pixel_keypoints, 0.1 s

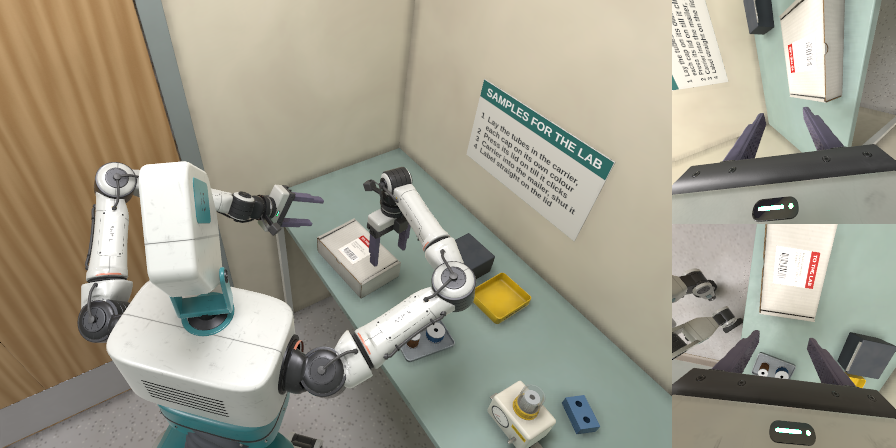R 145 80 1336, 0 70 71, 82 -41 41, 90. L -69 -38 1437, 69 3 73, -44 82 38, 70. Base. Camera 1196, 0 -70 -71

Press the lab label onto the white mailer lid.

done
